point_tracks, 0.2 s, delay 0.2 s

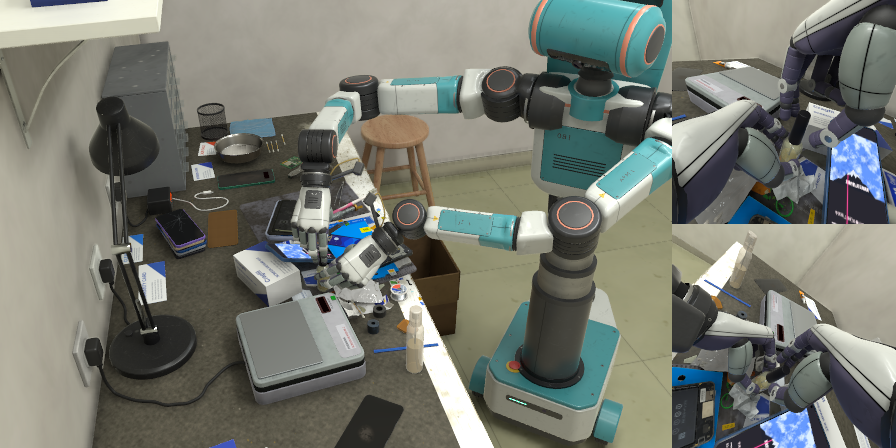R -30 57 1382, 5 83 55, -15 56 -82, 32, tips 15 24 122, 23 71 123, 6 72 122, -9 31 78, -18 32 70. L -23 109 1408, -67 39 63, 41 -52 75, 24, tips 16 -24 122, 24 -63 123, 6 -63 123, -8 -29 67, -16 -31 59. Camera 909, -5 -83 -55
0: (317.4, 201.7, 1.315)
1: (323.1, 242.9, 1.403)
2: (318.8, 257.5, 1.360)
3: (0.015, 0.024, 0.122)
4: (0.023, 0.071, 0.123)
5: (0.006, 0.072, 0.122)
6: (-0.009, 0.031, 0.078)
7: (-0.018, 0.032, 0.070)
10: (363.3, 253.5, 1.332)
11: (328.6, 267.9, 1.424)
12: (320.1, 279.7, 1.392)
13: (0.016, -0.024, 0.122)
14: (0.024, -0.063, 0.123)
15: (0.006, -0.063, 0.123)
16: (-0.008, -0.029, 0.067)
17: (-0.016, -0.031, 0.059)

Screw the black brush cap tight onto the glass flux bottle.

0: (317.6, 201.9, 1.314)
1: (314.2, 244.8, 1.399)
2: (328.1, 256.2, 1.362)
5: (0.006, 0.071, 0.122)
10: (363.2, 253.4, 1.332)
11: (327.0, 269.8, 1.419)
12: (321.4, 277.5, 1.397)
13: (0.016, -0.034, 0.119)
14: (0.024, -0.059, 0.122)
15: (0.006, -0.060, 0.122)
16: (-0.008, -0.029, 0.065)
17: (-0.016, -0.031, 0.060)
